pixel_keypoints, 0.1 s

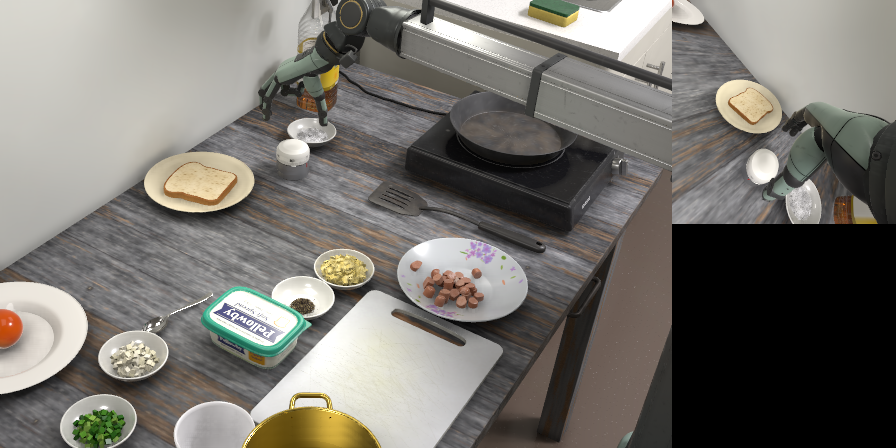R -75 -198 1694, -5 81 59, -98 -14 12, 90, tips 15 -6 124, 24 99 125, 6 99 125, -10 40 66. Camera 970, 5 -80 -59

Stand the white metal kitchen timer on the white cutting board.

R459272510485365510431353510t500502500i500497500m500498500r500500500
